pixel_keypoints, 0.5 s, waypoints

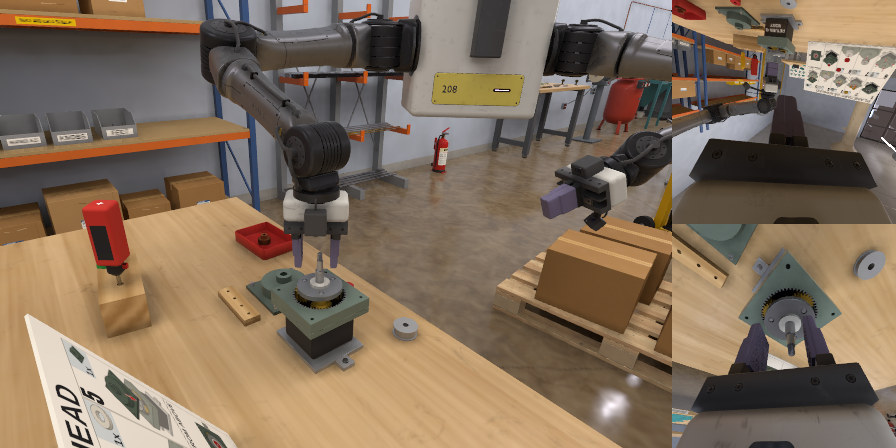R -32 51 637, -2 91 41, 100 2 2, 44. L 365 -31 674, -89 46 -4, 24 40 -88, 0. Base. Camera 467, 2 -91 -41

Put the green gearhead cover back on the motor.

R453438664436529651471530651 L773423500718476497707467504 B500500500
